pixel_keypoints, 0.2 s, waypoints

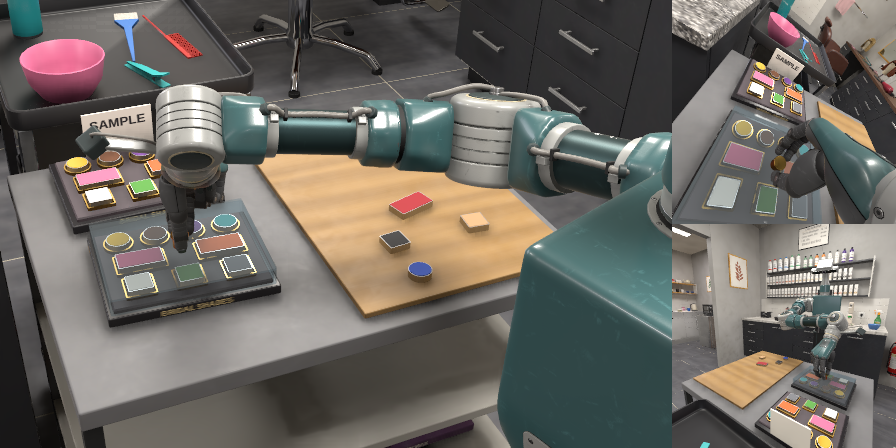R -190 9 1151, -7 84 54, -13 -55 83, 21, tips 14 26 125, 24 63 125, 6 62 125, -10 43 56, -22 42 51. Camera 734, 4 -82 -57

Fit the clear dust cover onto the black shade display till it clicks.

R339313466342480450342419488t501473500i500529500m501531500r500498507l500498504
